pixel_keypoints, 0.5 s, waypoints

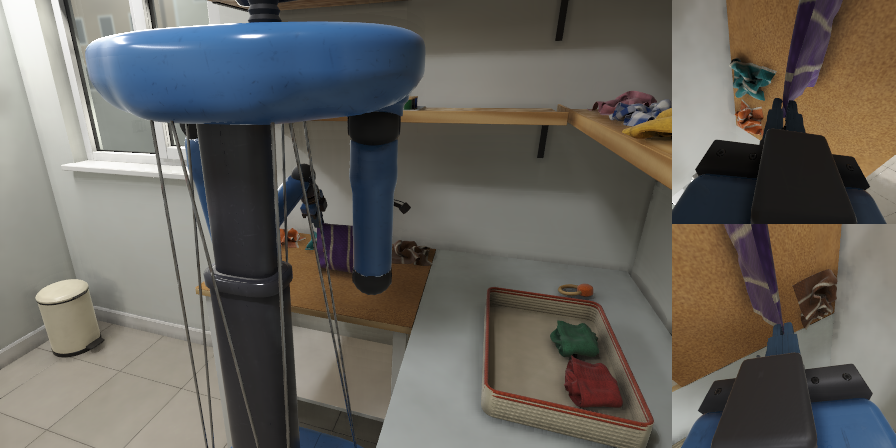R 155 18 1350, 18 65 74, 28 -75 60, 3. L -61 -5 1423, 18 65 73, -29 75 -60, 9. Base. Camera 1460, -2 -94 -35

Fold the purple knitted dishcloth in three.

R541483491542527486545517491 L471472493479512492480507488 B500499500
